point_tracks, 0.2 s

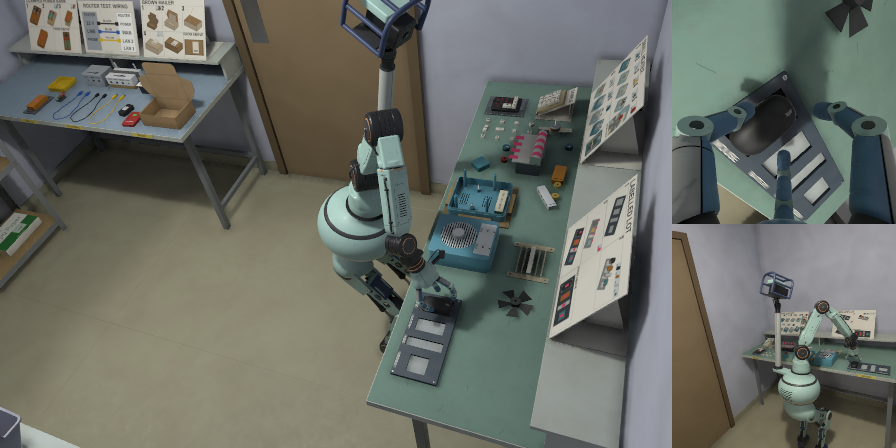R 332 234 1814, 55 69 46, 5 53 -85, 74, tips 0 -45 147, 39 22 146, -39 23 147. Base. Camera 1569, -18 -68 -71
0: (421.0, 271.9, 1.758)
1: (436.1, 287.3, 1.854)
2: (442.1, 306.1, 1.774)
3: (0.000, -0.045, 0.147)
4: (0.039, 0.022, 0.146)
5: (-0.039, 0.023, 0.147)
base: (0.000, 0.000, 0.000)

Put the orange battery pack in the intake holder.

0: (425.0, 265.1, 1.755)
1: (439.6, 281.7, 1.848)
2: (446.4, 298.1, 1.776)
3: (0.000, -0.040, 0.147)
4: (0.035, 0.020, 0.146)
5: (-0.036, 0.021, 0.147)
